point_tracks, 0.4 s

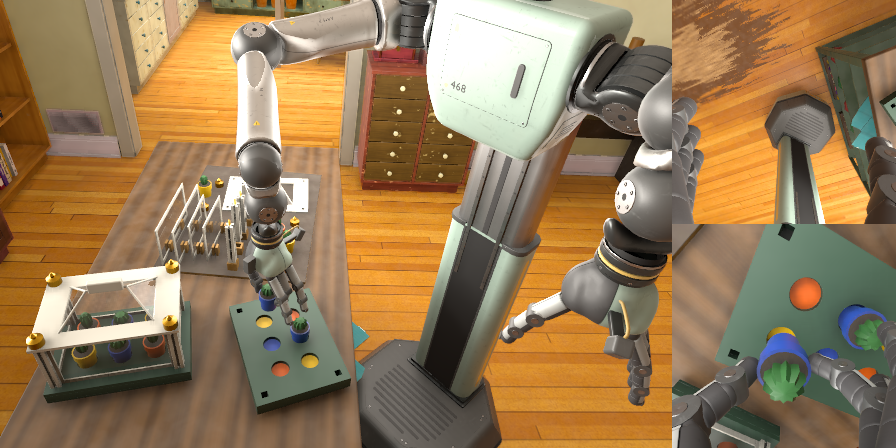R -140 145 999, -7 78 62, 79 42 -45, 35, tips 0 -27 145, 23 78 145, 0 25 146, -23 78 145. L 291 161 588, -6 79 62, -91 -30 29, 126, tips 0 76 145, 23 -74 147, 0 -74 147, -23 -74 147. Base. Camera 847, 6 -79 -61
0: (266.5, 249.5, 0.925)
1: (258.3, 286.1, 1.012)
2: (277.4, 299.0, 0.987)
3: (0.000, -0.027, 0.145)
4: (0.023, 0.078, 0.145)
5: (0.000, 0.025, 0.146)
6: (-0.023, 0.078, 0.145)
10: (611.7, 285.3, 0.514)
11: (510.9, 332.5, 0.610)
12: (636.2, 377.3, 0.567)
13: (0.000, 0.076, 0.145)
14: (0.023, -0.074, 0.147)
15: (0.000, -0.074, 0.147)
16: (-0.023, -0.074, 0.147)
base: (0.000, 0.000, 0.000)

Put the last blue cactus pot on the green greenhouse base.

0: (270.0, 278.9, 0.887)
1: (263.7, 316.4, 0.970)
2: (278.3, 326.8, 0.951)
3: (0.000, -0.018, 0.142)
4: (0.023, 0.078, 0.144)
5: (0.000, 0.010, 0.142)
10: (612.0, 286.2, 0.514)
11: (511.0, 333.3, 0.609)
12: (636.4, 378.2, 0.567)
